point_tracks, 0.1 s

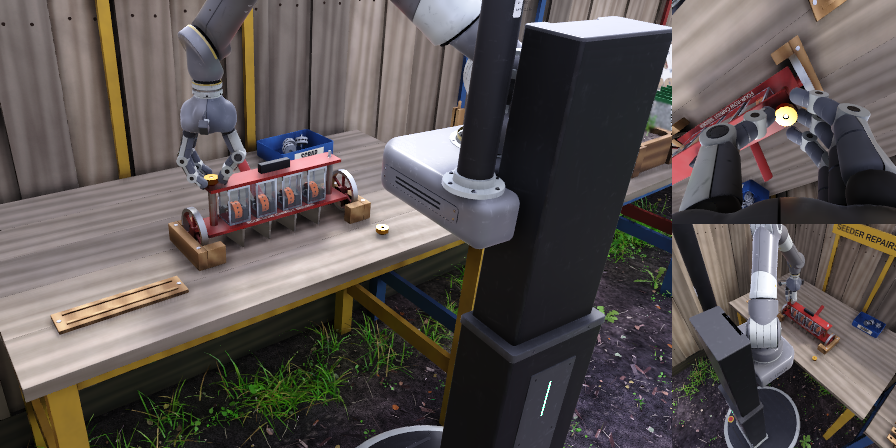R -266 -107 1314, -4 88 47, -100 -2 -4, 26, tips 0 -23 175, 30 16 176, 0 26 179, -30 15 176. Base. Camera 719, 4 -88 -47
0: (208.2, 119.8, 1.257)
1: (222.0, 173.6, 1.315)
2: (200.7, 173.0, 1.313)
3: (0.000, -0.023, 0.175)
4: (0.030, 0.016, 0.176)
5: (0.000, 0.026, 0.179)
6: (-0.030, 0.015, 0.176)
base: (0.000, 0.000, 0.000)

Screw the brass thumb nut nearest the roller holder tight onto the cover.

0: (207.1, 119.6, 1.255)
1: (216.1, 174.6, 1.307)
2: (204.4, 171.7, 1.317)
3: (0.000, -0.015, 0.173)
4: (0.030, 0.017, 0.176)
5: (0.000, 0.015, 0.176)
6: (-0.030, 0.016, 0.177)
